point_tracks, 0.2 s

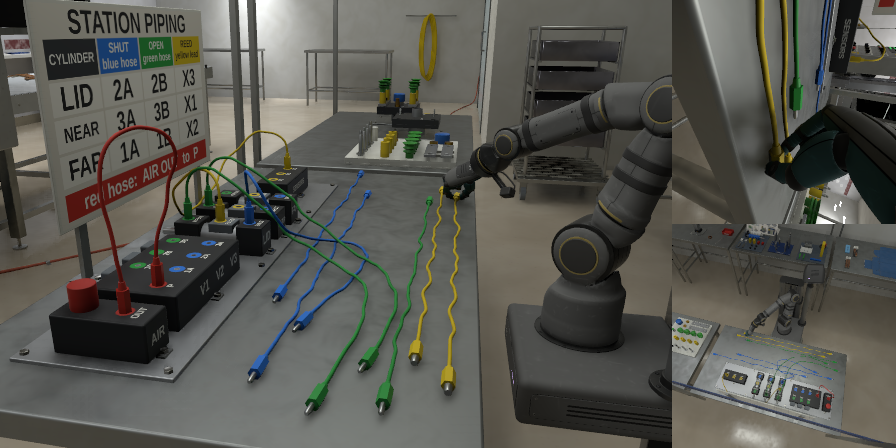R 274 -62 1318, 18 46 87, -98 -2 21, 0, tips 13 32 104, 12 53 105, 5 36 57. Base. Camera 357, 0 -95 -31
0: (457.7, 165.8, 1.213)
1: (461.9, 195.1, 1.316)
2: (452.8, 195.0, 1.320)
3: (0.013, 0.032, 0.104)
4: (0.012, 0.053, 0.105)
5: (0.005, 0.036, 0.057)
base: (0.000, 0.000, 0.000)

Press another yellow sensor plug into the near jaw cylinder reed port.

0: (457.5, 155.4, 1.204)
1: (461.9, 186.5, 1.306)
2: (452.7, 186.4, 1.310)
3: (0.015, 0.050, 0.096)
4: (0.017, 0.031, 0.096)
5: (0.005, 0.036, 0.055)
